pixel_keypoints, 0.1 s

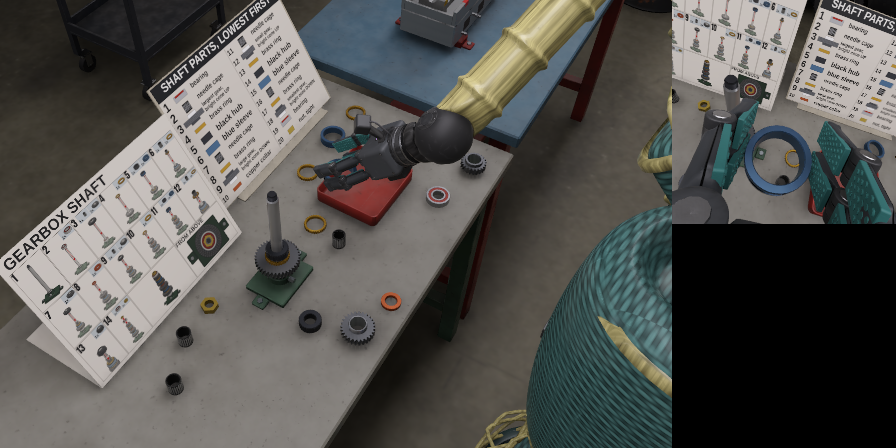R 4 -102 1277, -68 13 73, 47 -68 56, 57. Base. Camera 1223, 0 -64 -77

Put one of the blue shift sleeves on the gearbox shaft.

R535375491475421489490385485 B500500500
